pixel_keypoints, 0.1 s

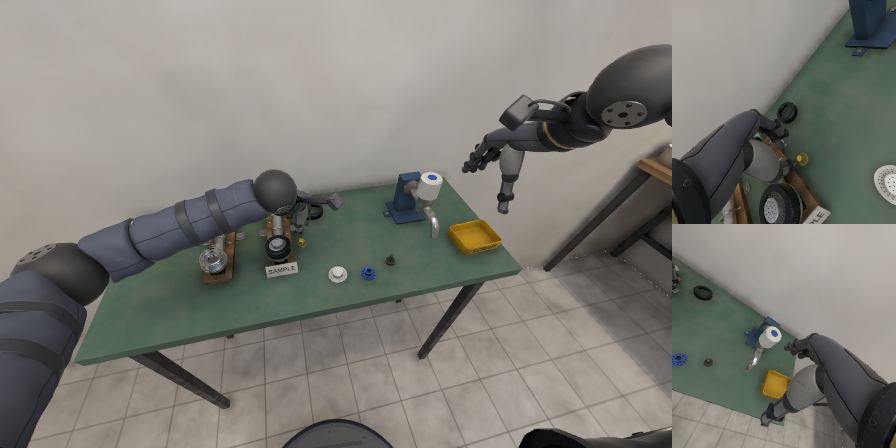R 270 -70 463, 0 70 72, -12 -71 69, 96, tips 15 -12 123, 21 106 124, 4 106 125, -13 107 122, -28 104 102. L -87 6 642, -5 69 72, -9 72 -69, 20, tips 15 -29 124, 24 -64 126, 6 -64 125, -10 -40 66, -21 -39 60. Base. Camera 1388, 0 -70 -72

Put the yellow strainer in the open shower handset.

R681343501 L461450502461517497465496506t500500500i500499500m501500500r500500501l501500500 B500500500
